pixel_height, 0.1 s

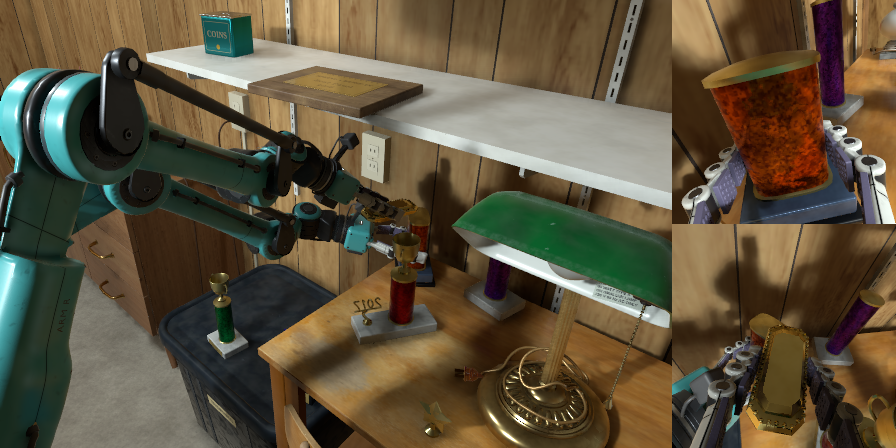R 100 460 891, 75 56 35, 42 0 -91, 48. L 181 589 948, 97 21 -10, -10 0 -100, 72. Camera 658, 0 49 87, 100 0 0

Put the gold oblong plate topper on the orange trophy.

R405199193500507501486 L417246069500500500490
